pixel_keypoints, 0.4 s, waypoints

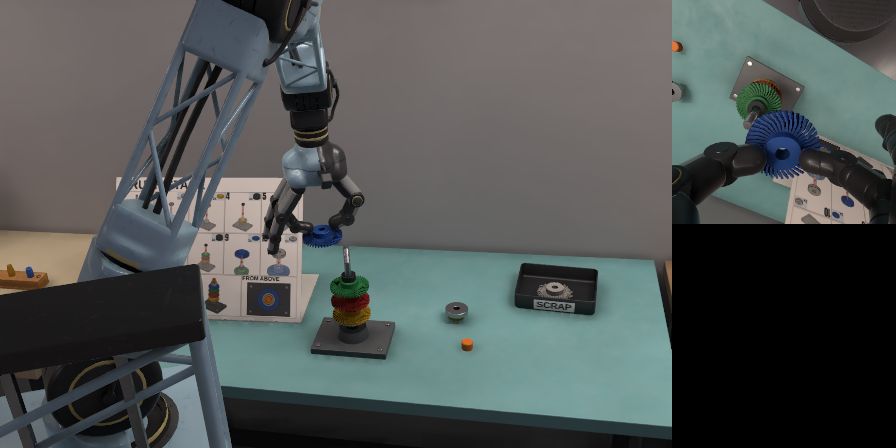R -28 9 1527, 8 88 47, -98 16 -14, 27, tips 0 -28 158, 30 95 176, 0 23 160, -30 96 176. Camera 975, -8 -88 -47

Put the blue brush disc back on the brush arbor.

R501422501514507500497512501t500507497i500501500m500487494r500500500
